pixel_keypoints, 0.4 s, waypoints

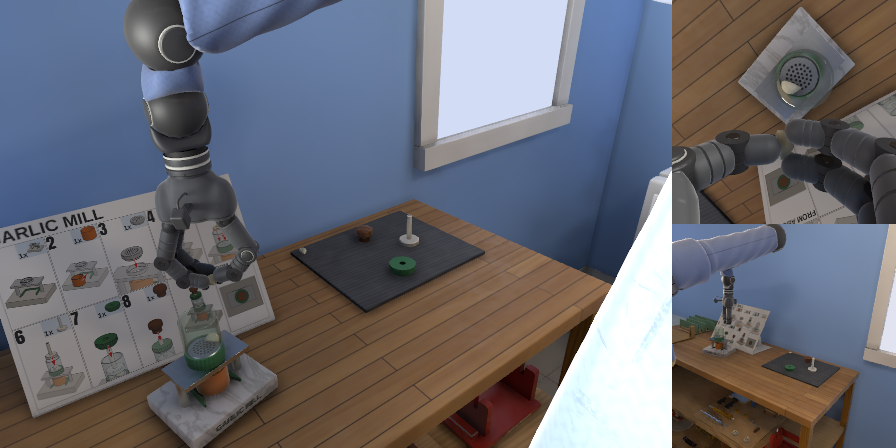R -187 86 713, 6 89 45, -100 4 6, 1, tips 0 -14 158, 15 10 160, -15 9 160. Base. Camera 583, -5 -89 -45

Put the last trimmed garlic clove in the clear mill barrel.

R349493469370601472360601471t500501499i500496498m500499500
